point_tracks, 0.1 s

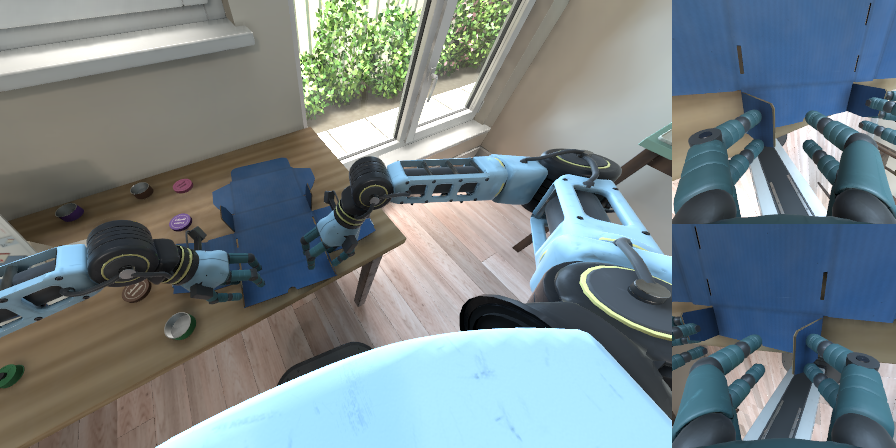R -33 74 514, -40 64 65, 84 -2 54, 45, tips 19 -30 131, 19 31 131, -19 31 131, -19 -30 131. L -191 123 479, 41 39 83, 84 -51 -18, 45, tips 19 30 131, 19 -31 132, -19 -31 131, -19 30 131. Base. Head -20 55. Camera 535, 0 -57 -82
0: (343.1, 221.6, 0.436)
1: (307.9, 256.6, 0.497)
2: (332.8, 253.9, 0.532)
3: (0.019, -0.030, 0.131)
4: (0.019, 0.031, 0.131)
5: (-0.019, 0.031, 0.131)
6: (-0.019, -0.030, 0.131)
10: (193.4, 268.2, 0.379)
11: (257.5, 273.5, 0.473)
12: (234.0, 287.5, 0.484)
13: (0.019, 0.030, 0.131)
14: (0.019, -0.031, 0.132)
15: (-0.019, -0.031, 0.131)
16: (-0.019, 0.030, 0.131)
base: (0.000, 0.000, 0.000)
head: (-0.355, 0.965)

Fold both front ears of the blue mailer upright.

0: (341.8, 227.2, 0.449)
1: (300.9, 259.8, 0.496)
2: (323.7, 259.4, 0.536)
3: (0.019, -0.031, 0.131)
4: (0.019, 0.029, 0.131)
5: (-0.019, 0.030, 0.131)
6: (-0.019, -0.031, 0.131)
10: (200.3, 271.9, 0.394)
11: (265.7, 271.6, 0.479)
12: (246.6, 285.7, 0.498)
13: (0.019, 0.030, 0.130)
14: (0.019, -0.029, 0.132)
15: (-0.019, -0.030, 0.131)
